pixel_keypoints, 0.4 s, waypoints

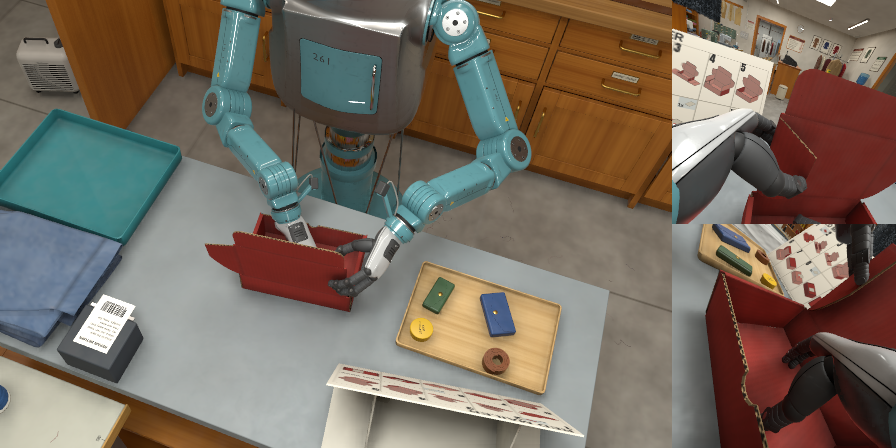R -70 95 1540, -3 59 81, 42 74 -52, 84, tips 15 -4 124, 21 96 125, 4 96 125. L -1 93 1356, -87 28 40, -2 -83 55, 48, tips 15 -13 124, 21 -77 125, 4 -76 125. Base. Camera 1337, 3 -57 -82

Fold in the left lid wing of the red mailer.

R467521510460544507476589511t502522501i500500500m500496501 L549549498494549498494590502t500502500i500508500m500508500 B500500500
